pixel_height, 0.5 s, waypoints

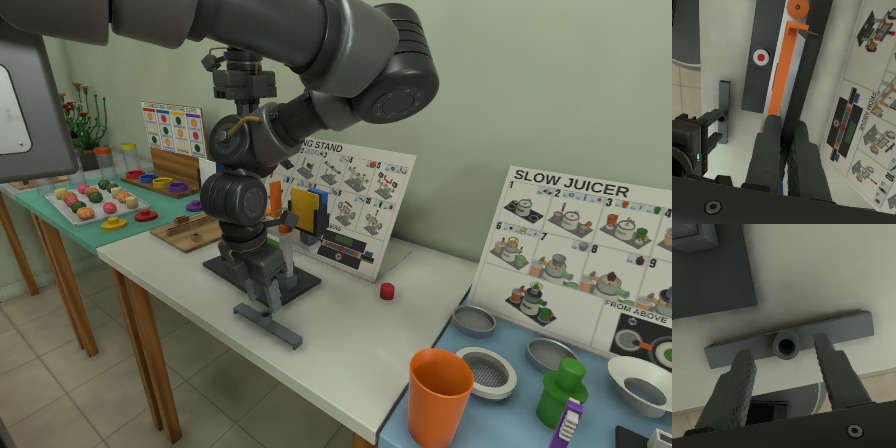R -121 382 516, 12 98 16, 80 0 -60, 47. L -169 125 702, 0 100 0, 65 -1 76, 8. Base. Camera 448, 1 41 91, 100 -2 0

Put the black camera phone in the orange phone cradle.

R263298066 L250155284499499501497 B500500500
